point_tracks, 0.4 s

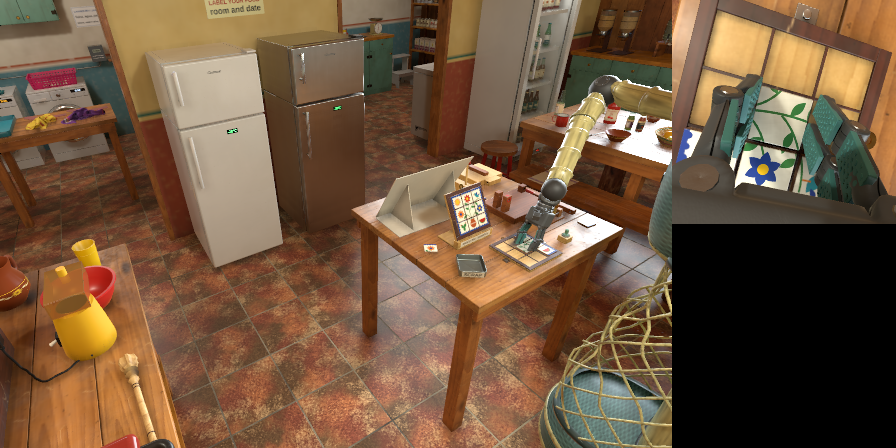R 759 77 1615, -30 90 33, -51 -44 74, 51. Base. Camera 1001, -5 -85 -53
0: (539.3, 215.2, 1.576)
1: (533.1, 246.7, 1.589)
2: (517.8, 238.2, 1.641)
base: (0.000, 0.000, 0.000)

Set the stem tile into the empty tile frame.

0: (539.4, 215.2, 1.576)
1: (534.6, 247.5, 1.584)
2: (516.4, 237.4, 1.647)
